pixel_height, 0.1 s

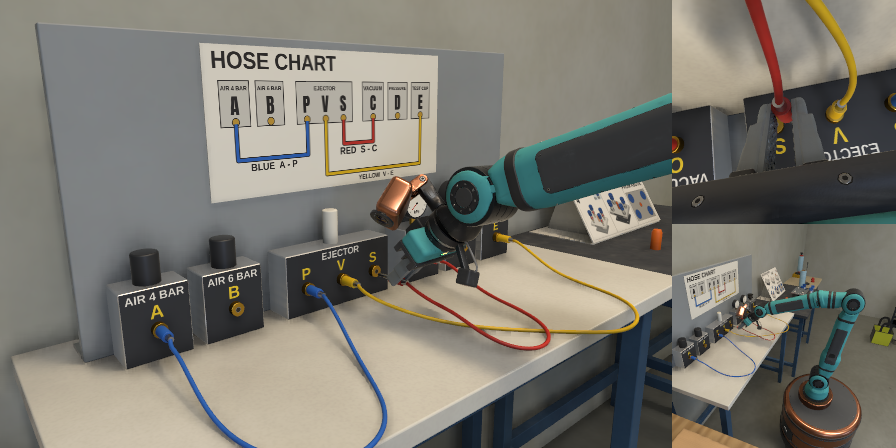R 103 288 861, -47 71 53, -75 -1 -66, 15. Camera 350, -1 22 98, 100 2 0

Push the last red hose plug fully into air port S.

R399279052501507500486
